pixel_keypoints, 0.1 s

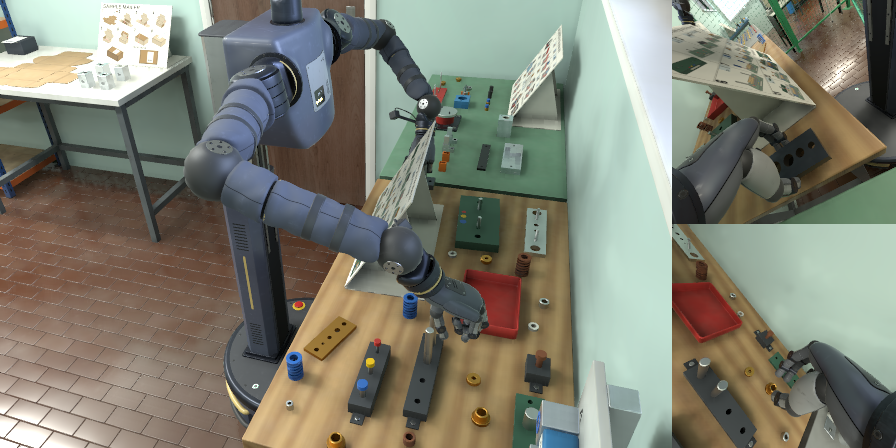R 206 188 952, 4 83 56, 100 -5 1, 19, tips 15 30 125, 24 64 126, 6 64 125, -10 40 66, -21 39 60. L 240 -133 1667, 4 83 56, 30 -55 78, 44, tips 15 -15 124, 24 -74 125, 7 -73 125, -9 -41 57, -21 -40 52. Base. Camera 1672, -4 -83 -56

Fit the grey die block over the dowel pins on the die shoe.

R622580500603660500629659500t500499500i500500500m500501500r500500499l500500500 L579373494579422491576433498t503466491i498515497m498519494r499499499l500500500
